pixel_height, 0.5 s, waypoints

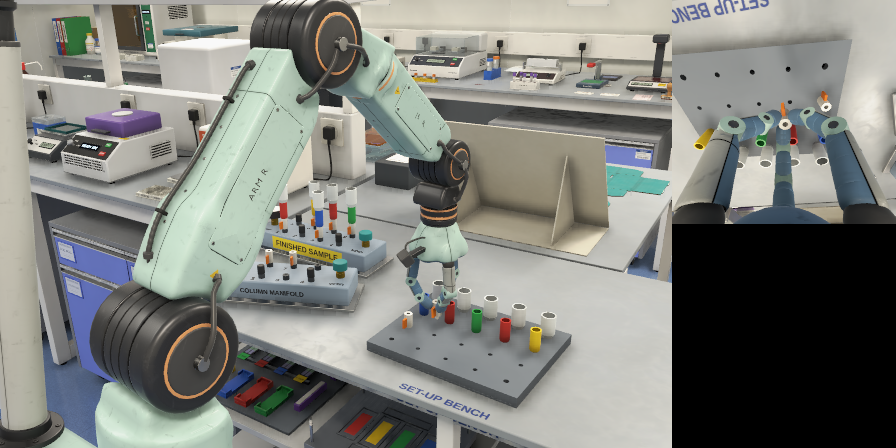R 154 544 998, 1 100 1, -29 0 96, 9, tips 0 -12 146, 12 7 146, -11 5 146. Base. Camera 635, -1 37 93, 100 4 0

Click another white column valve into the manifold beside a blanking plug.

R376274112500485501491t500510495i486492492m514494493 B500500500
